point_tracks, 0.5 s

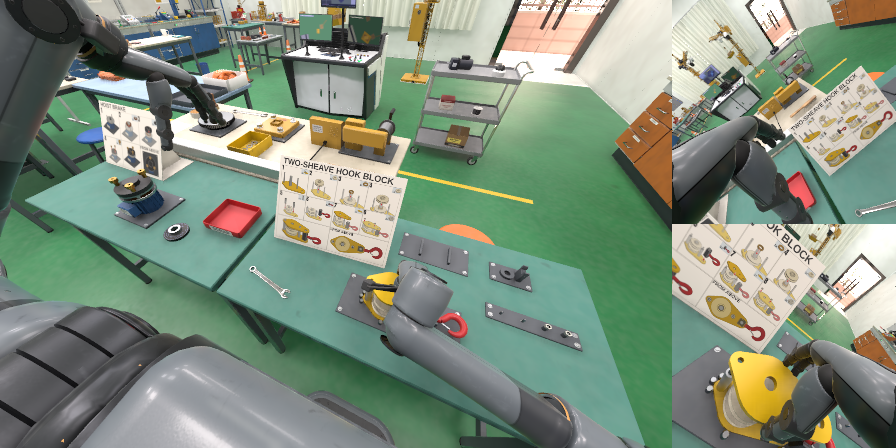R 164 169 570, 0 68 73, 38 -68 63, 78, tips 17 1 124, 28 98 125, 6 92 125, -14 43 56. L -273 -181 429, 0 68 73, -40 67 -63, 96, tips 17 13 122, 29 -106 123, 6 -107 125, -18 -107 121. Base. Camera 1437, 0 -68 -73
0: (410.9, 263.5, 0.482)
1: (395.3, 307.0, 0.539)
2: (403.1, 273.7, 0.601)
3: (0.017, 0.001, 0.124)
4: (0.028, 0.098, 0.125)
5: (0.006, 0.092, 0.125)
6: (-0.014, 0.043, 0.056)
10: (155.6, 50.4, 0.341)
11: (166.0, 141.9, 0.393)
12: (214.6, 117.0, 0.465)
13: (0.017, 0.013, 0.122)
14: (0.029, -0.106, 0.123)
15: (0.006, -0.107, 0.125)
16: (-0.018, -0.107, 0.121)
base: (0.000, 0.000, 0.000)

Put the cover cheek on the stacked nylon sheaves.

0: (408.5, 267.8, 0.493)
1: (394.3, 307.4, 0.554)
2: (401.2, 279.3, 0.607)
3: (0.021, 0.045, 0.118)
4: (0.026, 0.073, 0.126)
5: (0.006, 0.070, 0.122)
10: (155.7, 50.4, 0.341)
11: (166.1, 141.9, 0.393)
12: (214.6, 117.0, 0.466)
